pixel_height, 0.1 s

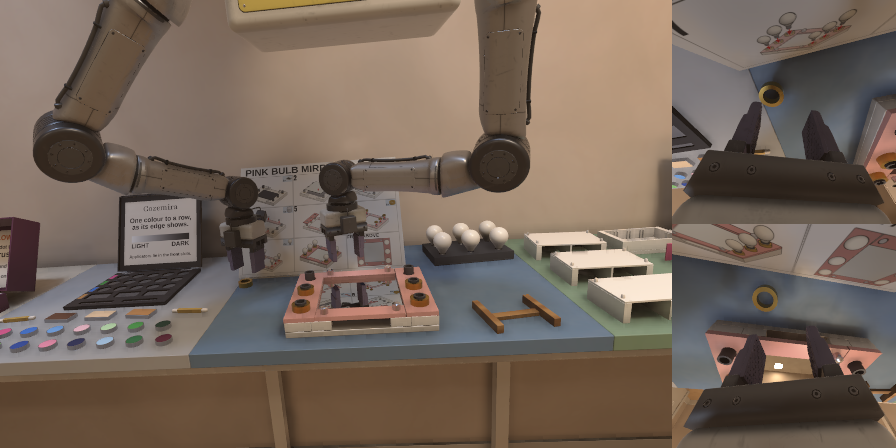R 0 285 881, 0 100 0, 96 0 29, 52. L -234 303 899, 0 100 0, 89 0 -45, 52. Base. Camera 361, -2 24 97, 100 8 0

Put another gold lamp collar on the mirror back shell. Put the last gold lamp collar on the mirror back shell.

R335254064501514500500 L242263055500494500500 B500500500
